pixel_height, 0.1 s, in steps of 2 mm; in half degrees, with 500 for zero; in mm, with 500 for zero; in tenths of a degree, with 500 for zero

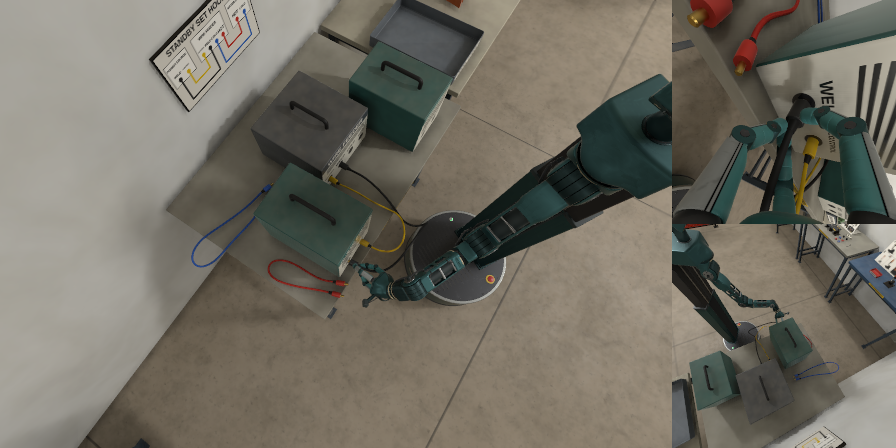R 59 1250 199, -65 47 60, 22 -65 73, 12, tips 0 -4 152, 27 15 153, -8 5 153. Base. Camera 2102, -3 96 29, 100 3 0

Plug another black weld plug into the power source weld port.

R359268427498502497488t500510494i485491494m514492491 B500500500
